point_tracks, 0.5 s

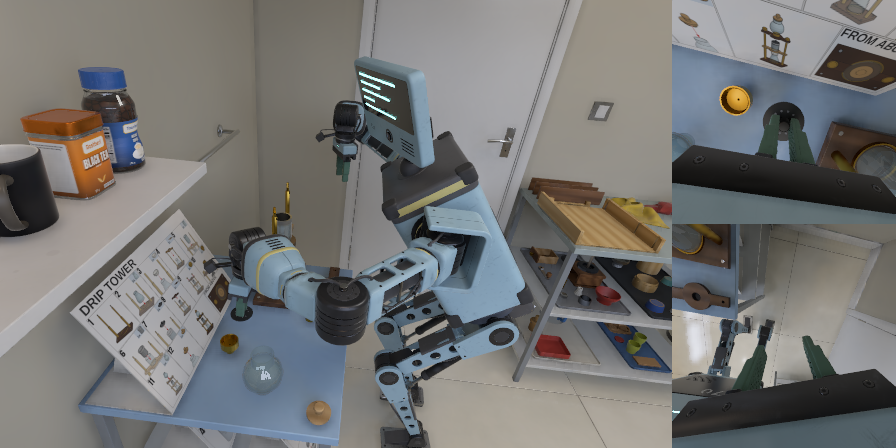R 22 -173 1301, -7 87 48, -32 -48 82, 51. L -248 222 970, -20 85 49, 8 -48 87, 14. Base. Camera 754, 7 -87 -48
0: (343.7, 140.6, 1.243)
1: (344.6, 177.7, 1.272)
2: (337.8, 170.3, 1.330)
10: (244.3, 271.7, 0.912)
11: (242.7, 303.2, 0.985)
12: (238.7, 312.2, 0.955)
base: (0.000, 0.000, 0.000)

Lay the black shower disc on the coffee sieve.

0: (343.8, 140.6, 1.243)
1: (344.6, 177.8, 1.272)
2: (337.9, 170.4, 1.330)
10: (273.8, 235.5, 0.884)
11: (269.7, 272.6, 0.951)
12: (267.8, 277.4, 0.933)
